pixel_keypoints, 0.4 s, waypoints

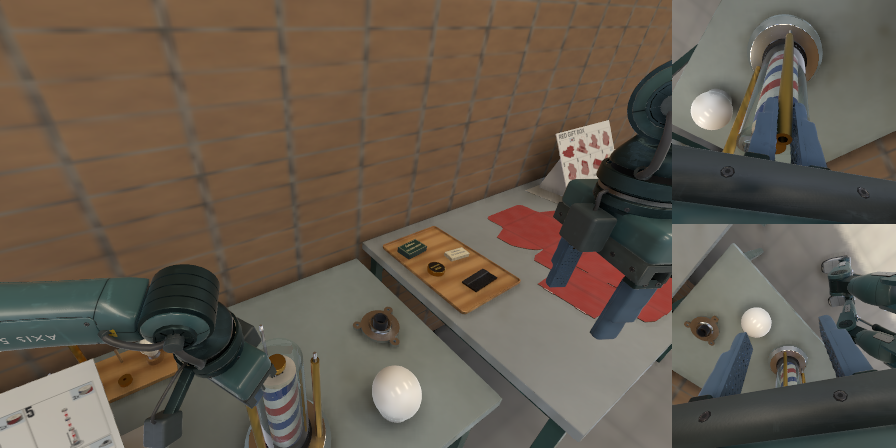R 267 83 347, 0 85 53, 4 53 -85, 64. L -120 229 437, 11 73 67, -86 -26 43, 13. Base. Head -8 32. Camera 685, 0 -85 -53

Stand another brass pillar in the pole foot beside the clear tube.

R794467500 L385713549407758539422773545 B500500500
